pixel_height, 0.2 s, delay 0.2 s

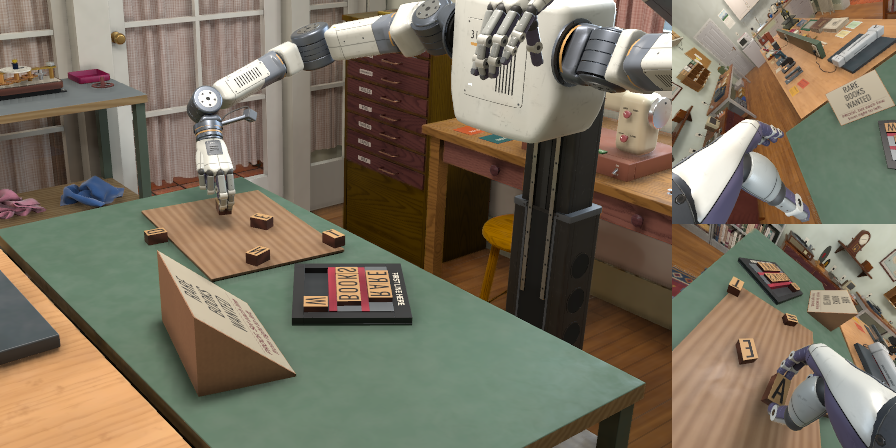R -247 681 1831, 0 100 0, 30 0 -95, 40, tips 15 18 124, 24 73 126, 7 73 126, -10 40 61, -21 39 55. L 245 244 1220, 0 100 0, 80 0 60, 96, tips 15 12 123, 21 -106 124, 4 -106 125, -13 -107 122, -28 -104 102. Base. Camera 744, 0 37 93, 100 -1 0

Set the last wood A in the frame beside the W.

R223200065501497501485t501506499i499498499m500496499r500501498l500501498 L508062500
